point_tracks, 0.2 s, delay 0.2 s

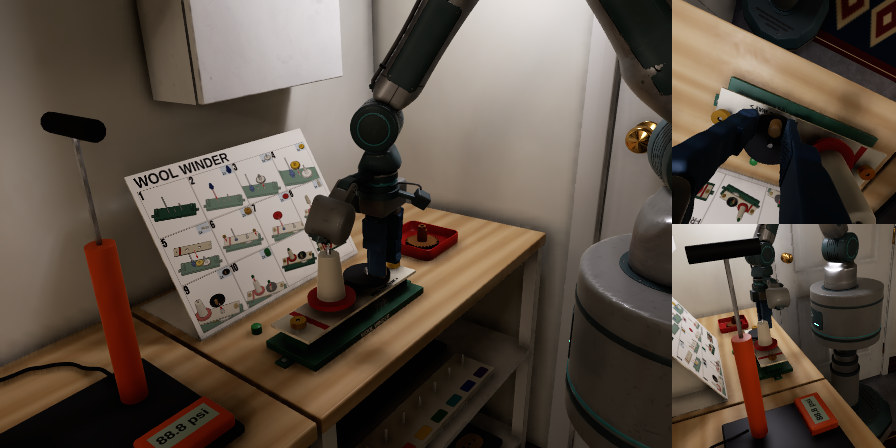R 72 74 953, 3 92 39, -56 34 -75, 32. Base. Camera 517, -6 -93 -37
0: (376.9, 200.7, 0.906)
1: (384.9, 260.4, 0.972)
2: (369.3, 272.6, 0.933)
base: (0.000, 0.000, 0.000)

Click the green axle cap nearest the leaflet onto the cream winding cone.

0: (373.3, 167.7, 0.885)
1: (381.7, 231.2, 0.951)
2: (365.6, 242.3, 0.911)
